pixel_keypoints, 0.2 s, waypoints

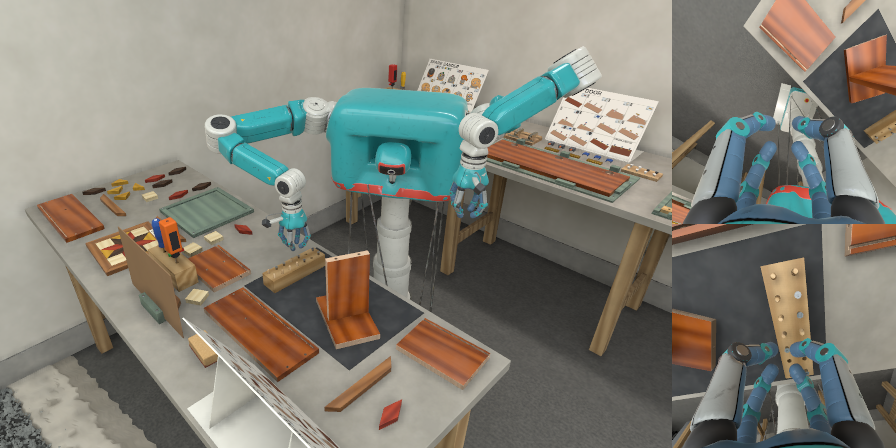R -128 62 1495, 1 85 53, 22 -52 82, 23, tips 0 -18 123, 18 0 123, 0 18 123, -18 0 123. L 332 -35 1227, 0 85 52, -73 36 -58, 29, tips 0 21 123, 22 0 123, 0 -21 123, -21 0 123. Base. Camera 967, -2 -85 -52

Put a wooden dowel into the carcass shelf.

R457492516457547512460533518t500499500i500500500m500501500r500500500 L634414500621484498634472501t500500500i500500500m500499500r500500500 B500500500
